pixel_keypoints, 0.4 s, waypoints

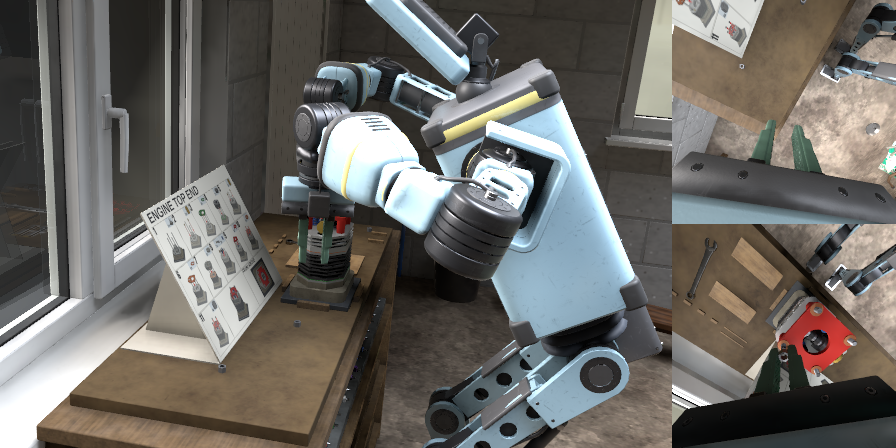R -40 -82 1651, -6 95 30, 67 26 -70, 12. L -35 48 1170, -8 94 34, 99 5 9, 24. Base. Camera 665, 7 -95 -29

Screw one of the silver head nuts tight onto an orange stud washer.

R483379504478456501483458506 L482436500
